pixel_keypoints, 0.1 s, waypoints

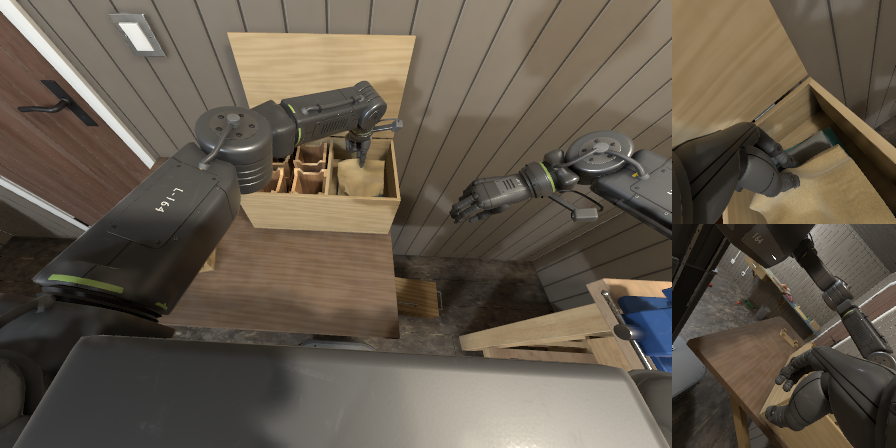R 277 -12 478, -21 48 86, -98 -5 -21, 26, tips 13 20 105, 20 58 106, 5 58 105, -8 34 55, -18 33 50. L 74 -185 664, 2 74 67, 4 67 -74, 0, tips 13 -28 106, 22 -40 105, 6 -41 105, -8 -36 47, -18 -35 42. Base. Head 3 57. Camera 610, 0 -54 -84

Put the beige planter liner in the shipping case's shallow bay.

R678437501636491499620489502t500500500i500500500m500501500r500501499l501500500 L526347526523411521523406521t502473489i494510494m497511494r500500500l501501501 B500500500 E500499
